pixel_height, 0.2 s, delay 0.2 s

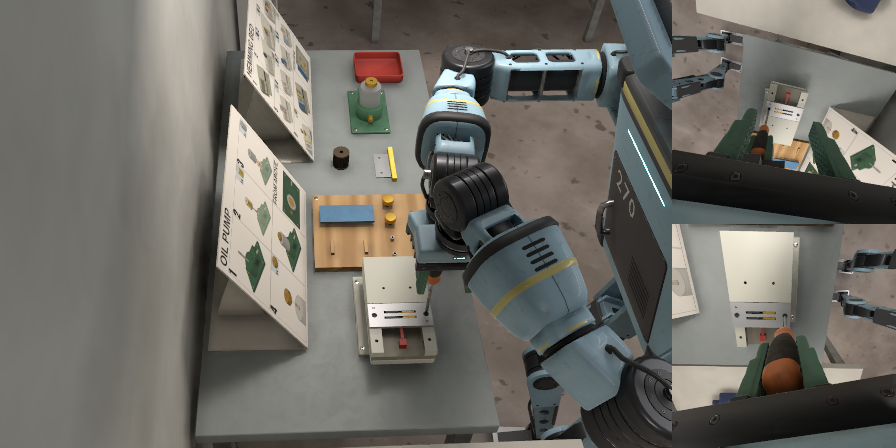R 201 974 779, 0 100 0, 96 0 29, 29. L 185 847 637, 0 100 9, -100 0 -5, 60. Base. Camera 1193, 2 75 66, 100 -3 0

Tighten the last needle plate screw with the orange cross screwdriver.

R437263216500608500471 L444283346 B500500500
